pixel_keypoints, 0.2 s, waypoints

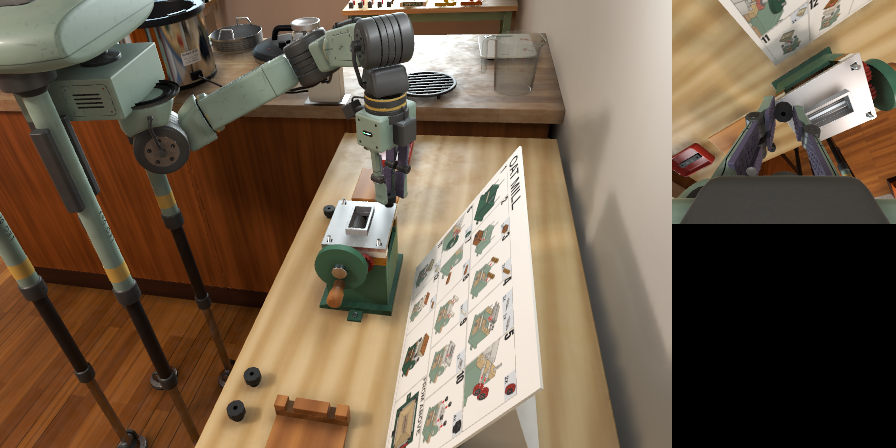R 88 -59 856, 9 80 60, -71 47 -53, 23. Base. Camera 645, -9 -80 -60

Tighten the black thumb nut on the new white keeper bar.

R549348501561442491542449511 B500500500
